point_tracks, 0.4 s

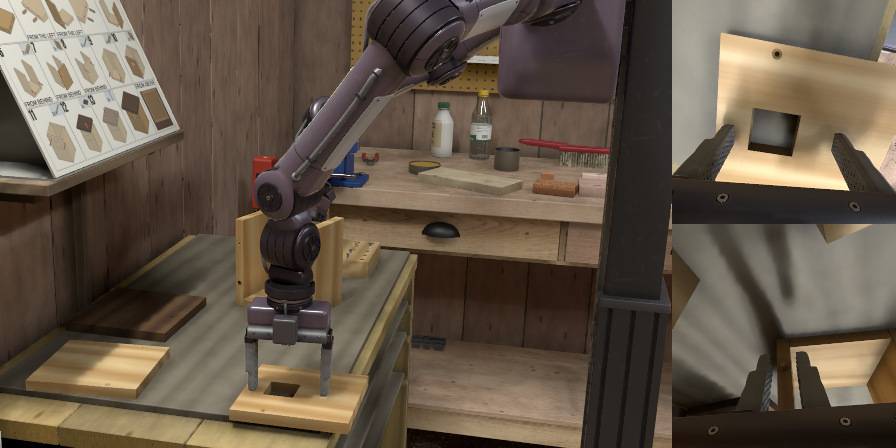R -98 55 1787, -26 95 -16, 86 15 -48, 22. L -67 227 1297, -2 97 26, 99 5 -11, 92. Base. Camera 595, 2 -97 -26
0: (301.3, 192.8, 1.806)
1: (276.2, 249.1, 1.797)
2: (294.2, 252.7, 1.777)
10: (288.7, 302.9, 1.265)
11: (326.6, 385.4, 1.290)
12: (249.2, 379.6, 1.303)
base: (0.000, 0.000, 0.000)

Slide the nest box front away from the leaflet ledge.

0: (300.4, 193.1, 1.806)
1: (275.4, 249.4, 1.797)
2: (293.4, 253.0, 1.777)
10: (292.4, 310.8, 1.263)
11: (330.6, 393.3, 1.288)
12: (252.7, 387.4, 1.300)
base: (0.000, 0.000, -0.001)
